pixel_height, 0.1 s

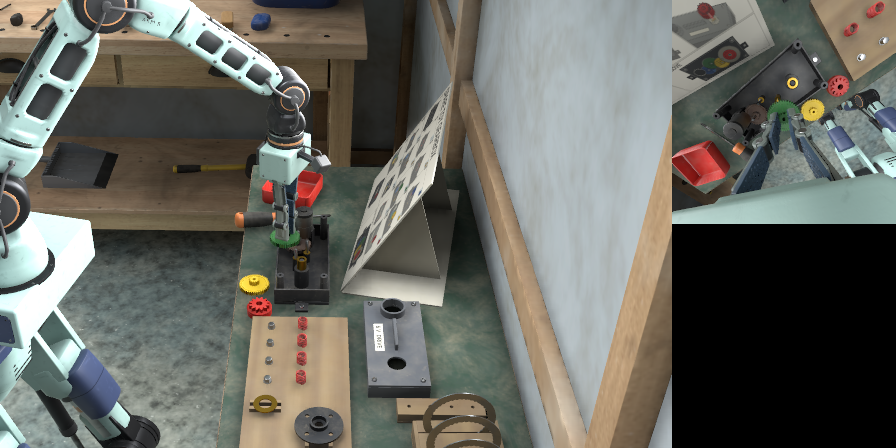R -71 941 1386, -1 100 0, -38 0 -92, 15. Base. Camera 1051, 1 56 83, 100 -3 0

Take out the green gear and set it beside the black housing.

R277219118500500500485 B500500500
